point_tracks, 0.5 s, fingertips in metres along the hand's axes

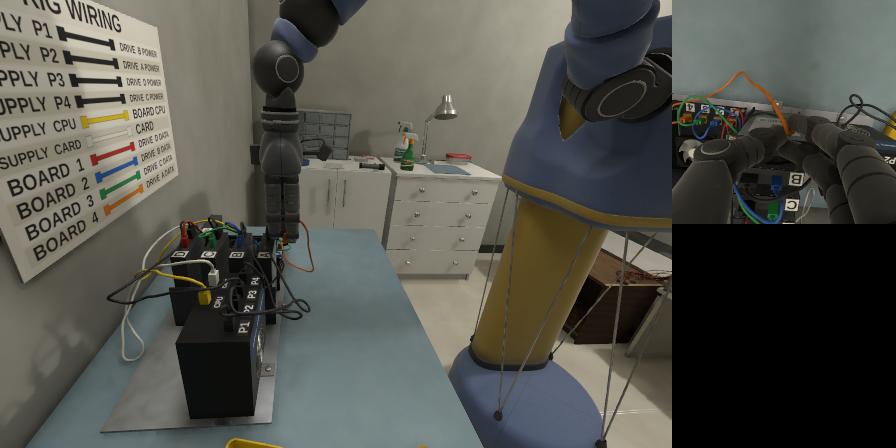R -97 10 555, -4 92 39, 16 39 -91, 0, tips 0 -8 176, 15 12 179, -15 4 176. Base. Camera 1231, 7 -91 -41
0: (280.7, 163.9, 0.508)
1: (282.8, 226.4, 0.564)
2: (282.8, 230.8, 0.546)
3 thumb: (0.000, -0.008, 0.176)
4 index: (0.015, 0.012, 0.179)
5 middle: (-0.015, 0.004, 0.176)
base: (0.000, 0.000, 0.000)

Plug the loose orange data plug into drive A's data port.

0: (279.6, 163.9, 0.506)
1: (282.1, 226.5, 0.562)
2: (286.2, 230.4, 0.547)
3 thumb: (0.000, 0.006, 0.169)
4 index: (0.015, -0.004, 0.173)
5 middle: (-0.015, -0.001, 0.173)
